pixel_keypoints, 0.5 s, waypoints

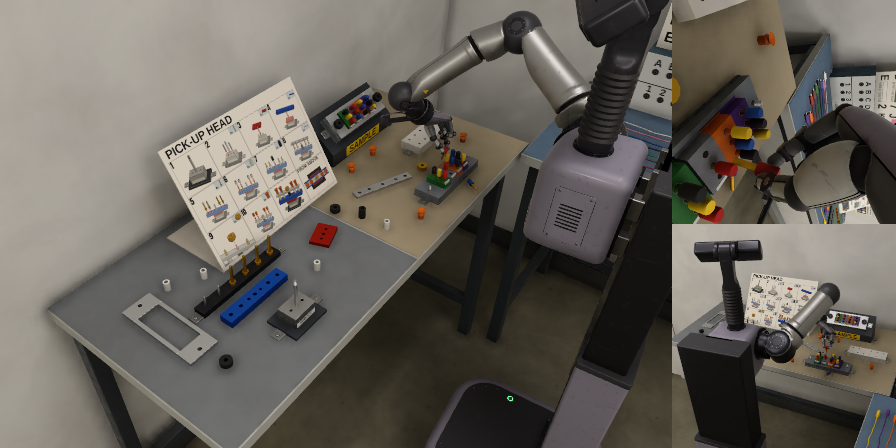R 278 -195 1572, 37 87 32, 66 -49 57, 1, tips 14 29 105, 14 50 106, 6 37 57, -8 35 50. Base. Camera 1833, 0 -76 -65

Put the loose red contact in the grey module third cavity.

R577338525601398513603393510t501505499i501495499m500500500r500500499 B500500500
